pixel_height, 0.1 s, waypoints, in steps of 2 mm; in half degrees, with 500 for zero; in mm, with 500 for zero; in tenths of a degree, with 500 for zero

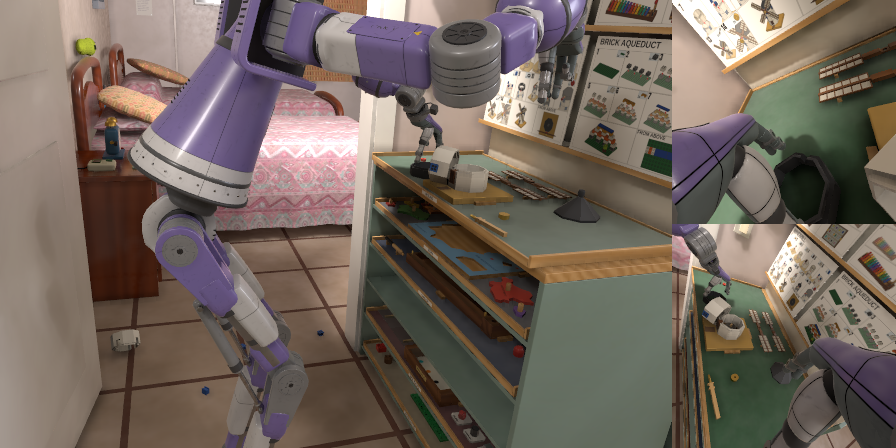R 403 105 1046, 0 100 0, 47 0 88, 96, tips 15 -10 124, 23 105 125, 7 105 126, -10 40 66. L 299 365 1611, 0 100 0, -68 0 -73, 96, tips 15 10 123, 23 -103 125, 6 -105 125, -10 -40 66. Base. Camera 1235, 2 35 94, 100 -5 0

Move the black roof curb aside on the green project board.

R546093565500499500500t500500500i501501500m500499500r500500500 L427156435499499499500t500500500i500497499m500499500r500500500 B500500500
